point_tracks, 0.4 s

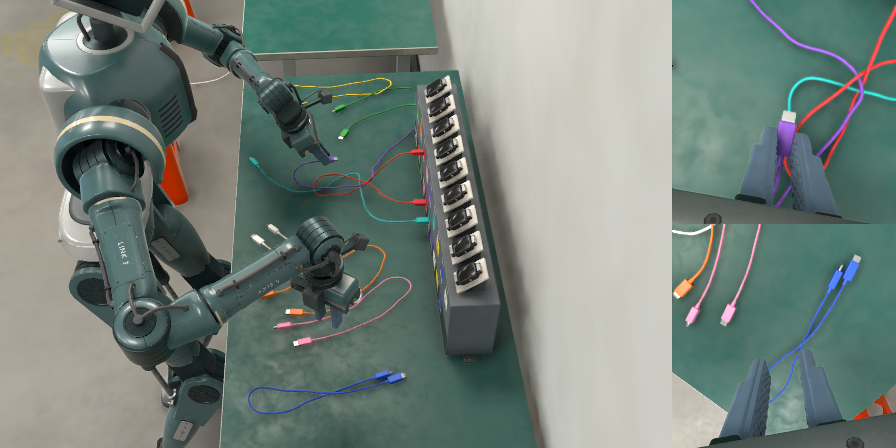R -13 161 1581, 6 65 76, 84 38 -39, 24. L -26 -151 2029, 48 54 69, 15 72 -68, 13. Base. Camera 1427, -2 -69 -72
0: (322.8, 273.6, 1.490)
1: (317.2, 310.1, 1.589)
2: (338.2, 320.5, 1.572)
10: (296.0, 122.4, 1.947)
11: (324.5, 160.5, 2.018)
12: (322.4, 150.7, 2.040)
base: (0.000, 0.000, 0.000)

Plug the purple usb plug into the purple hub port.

0: (322.7, 273.6, 1.490)
1: (317.2, 310.0, 1.589)
2: (338.1, 320.5, 1.572)
10: (292.3, 116.5, 1.889)
11: (320.9, 156.2, 1.960)
12: (320.6, 149.9, 1.974)
